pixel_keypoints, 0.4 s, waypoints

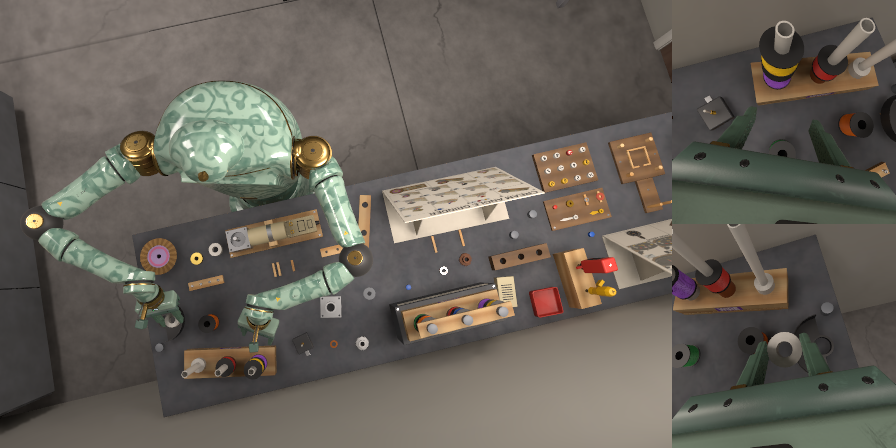R -513 302 1247, 13 67 73, -98 22 -3, 43. L -243 349 1239, -18 60 78, -95 -32 3, 74. Base. Camera 1405, 1 -12 -99

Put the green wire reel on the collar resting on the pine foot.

R349650454373680452355685453 L428605553412619551437637550
